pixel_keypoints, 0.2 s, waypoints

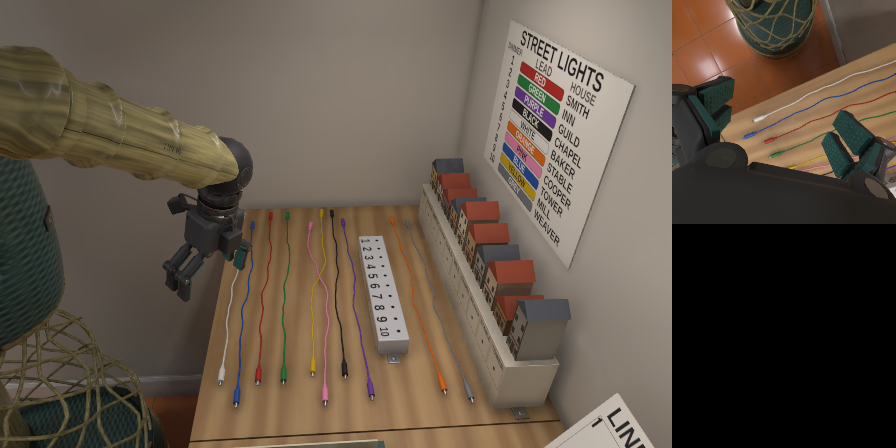R -228 93 848, -26 78 57, 58 -35 73, 112. Base. Camera 718, 1 -83 -55

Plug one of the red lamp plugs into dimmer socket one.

R385512510342610515409569506 B500500500
